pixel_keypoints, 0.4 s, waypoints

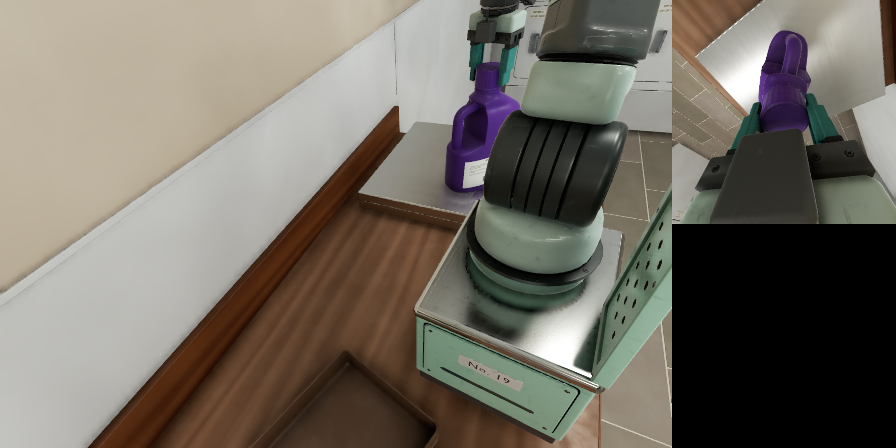R 333 -322 767, 15 75 64, -64 -42 64, 57. Camera 629, -15 -75 -64

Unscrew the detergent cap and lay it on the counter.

R660167481667267487638261480
